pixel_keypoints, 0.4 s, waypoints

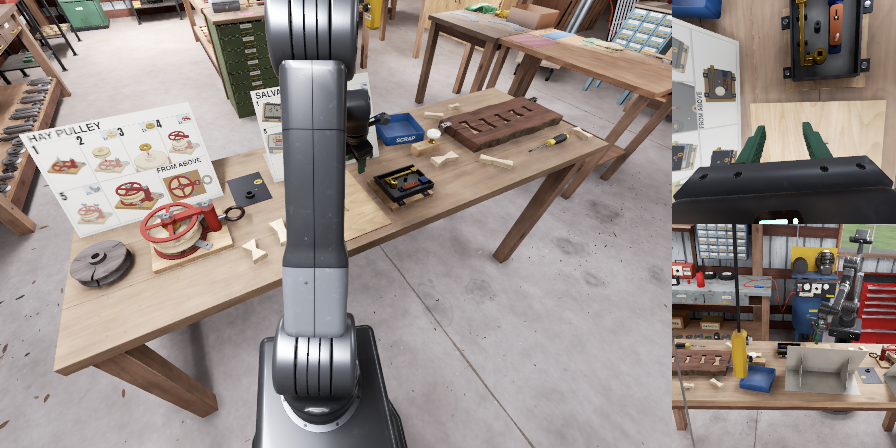R 63 -191 891, 7 41 91, 48 79 -39, 52. Base. Camera 663, 0 -67 -74

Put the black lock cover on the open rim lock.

R463373486462400487473426488
